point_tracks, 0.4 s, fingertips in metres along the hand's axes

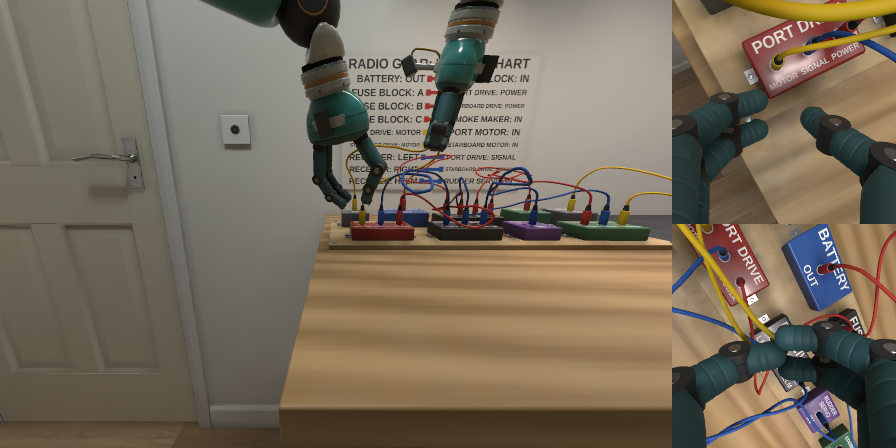R 167 -126 384, -8 85 52, 42 -45 79, 0, tips 0 -8 129, 12 3 130, -12 3 130. L 29 -45 362, 26 84 48, 87 1 -49, 22, tips 0 20 145, 12 -19 146, -12 -19 146. Base. Head 0 13. Camera 125, 0 -98 -22
0: (457.9, 64.3, 0.322)
1: (431.8, 150.7, 0.376)
2: (432.7, 148.5, 0.392)
3 thumb: (0.000, -0.008, 0.129)
4 index: (0.012, 0.003, 0.130)
5 middle: (-0.012, 0.003, 0.130)
10: (333.7, 115.5, 0.305)
11: (365.2, 194.3, 0.352)
12: (341.5, 195.6, 0.372)
13 thumb: (0.000, 0.020, 0.145)
14 index: (0.012, -0.019, 0.146)
15 middle: (-0.012, -0.019, 0.146)
base: (0.000, 0.000, 0.000)
head: (0.000, 0.219)

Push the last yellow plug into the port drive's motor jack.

0: (465.1, 70.8, 0.319)
1: (436.6, 156.2, 0.378)
2: (434.1, 152.9, 0.394)
3 thumb: (0.000, -0.003, 0.127)
4 index: (0.012, 0.001, 0.129)
5 middle: (-0.012, -0.001, 0.129)
10: (327.7, 86.1, 0.284)
11: (362.0, 174.0, 0.330)
12: (336.9, 176.6, 0.351)
13 thumb: (0.000, 0.021, 0.146)
14 index: (0.012, -0.020, 0.146)
